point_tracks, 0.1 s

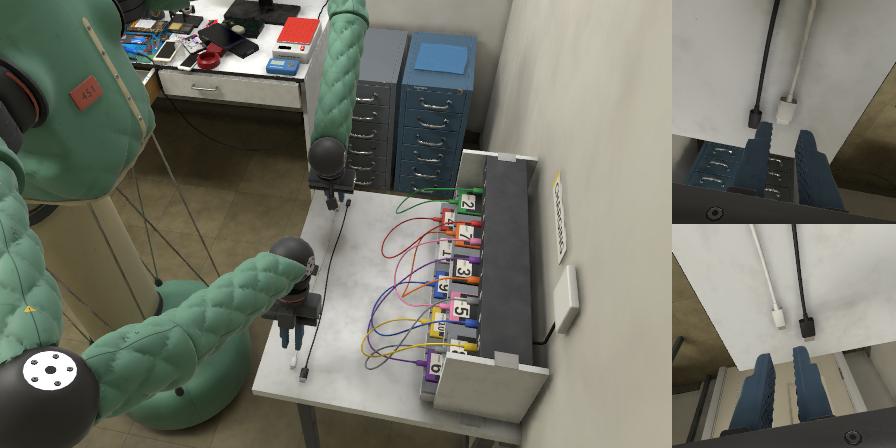R -90 243 1111, -3 85 53, 98 13 -14, 17. L -1 -73 1415, 9 39 92, -98 -13 15, 21. Base. Camera 1080, -3 -65 -76
0: (290.5, 295.7, 1.047)
1: (282.4, 339.7, 1.113)
2: (299.7, 342.6, 1.108)
10: (330.3, 173.8, 1.305)
11: (327.1, 194.3, 1.418)
12: (342.4, 196.3, 1.412)
base: (0.000, 0.000, 0.000)

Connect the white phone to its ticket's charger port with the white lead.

0: (291.0, 302.4, 1.066)
1: (283.0, 345.1, 1.132)
2: (299.9, 348.1, 1.127)
10: (330.5, 173.9, 1.305)
11: (327.3, 194.4, 1.418)
12: (342.5, 196.4, 1.412)
